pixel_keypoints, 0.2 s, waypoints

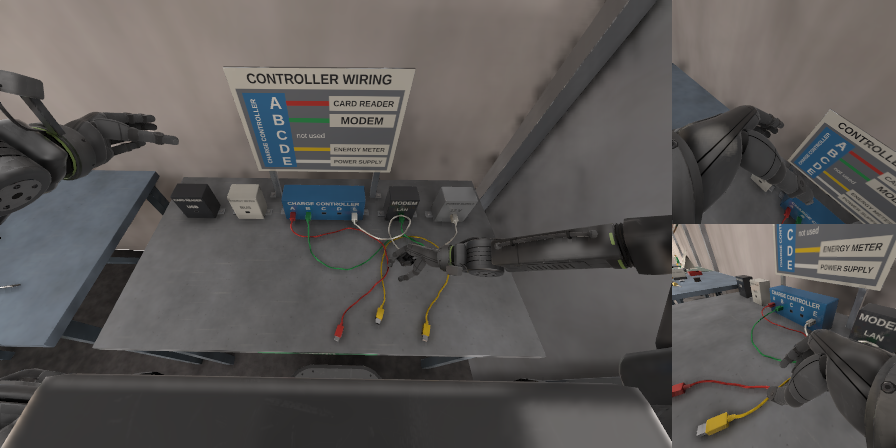R 158 121 626, -58 68 44, -48 -73 49, 18, tips 12 18 105, 13 61 106, 5 36 62, -8 34 55, -18 33 50. L -287 -152 389, 65 -25 72, 72 50 -48, 81, tips 13 10 103, 18 -89 104, 3 -89 105, -11 -90 102, -24 -88 86. Base. Camera 664, 0 -57 -82

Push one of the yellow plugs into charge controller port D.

R586525513564587497551569498t500500500i500500500m500500500r500500500l500500500 L212354499 B500500500
